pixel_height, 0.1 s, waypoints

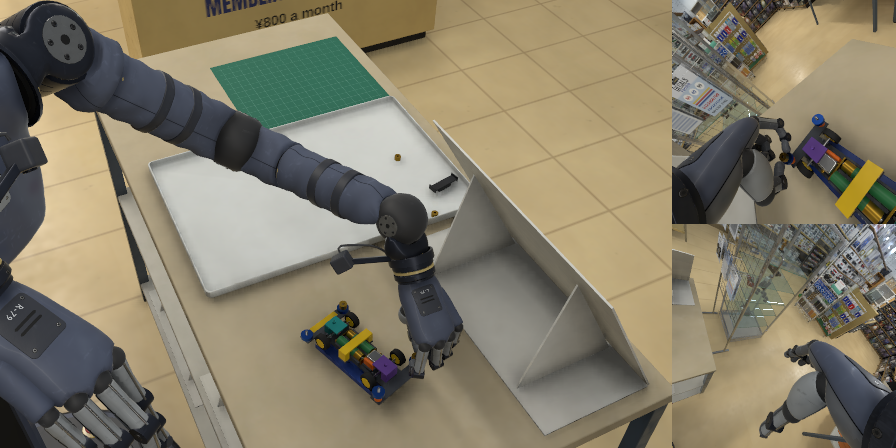R -190 542 341, 0 100 0, 90 0 -43, 96, tips 15 -12 123, 21 106 124, 4 106 125, -13 107 122, -28 104 102. L 122 965 696, 0 100 0, -41 0 91, 0, tips 8 -36 106, 27 -56 107, 6 -44 73, -10 -42 64, -22 -40 59. Base. Camera 1010, 0 70 71, 100 0 0

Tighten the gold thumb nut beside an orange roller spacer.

R093412468t500500500 L417360045500500500504t503503500i498495500m500500499r500500499l500500499 B500500500
